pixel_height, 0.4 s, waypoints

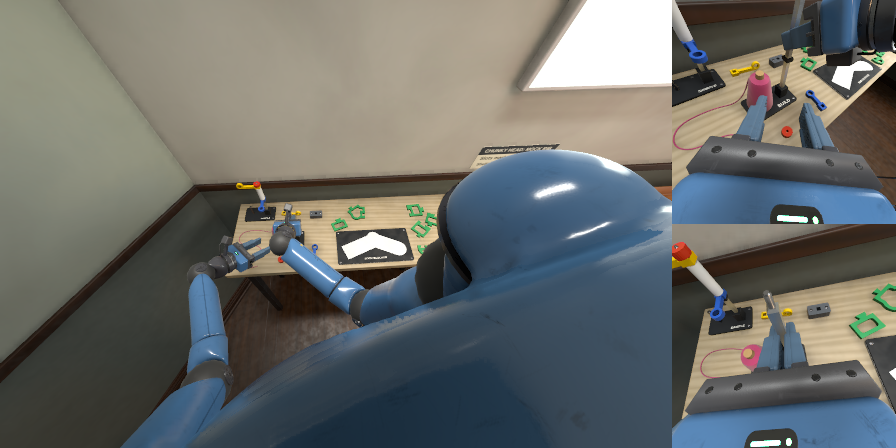R -179 735 520, -5 57 82, 100 0 6, 9. L -280 754 407, 60 42 68, 75 0 -66, 47. Base. Camera 895, 0 83 56, 100 0 0

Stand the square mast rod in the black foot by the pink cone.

R291220149500500500491 L261245141
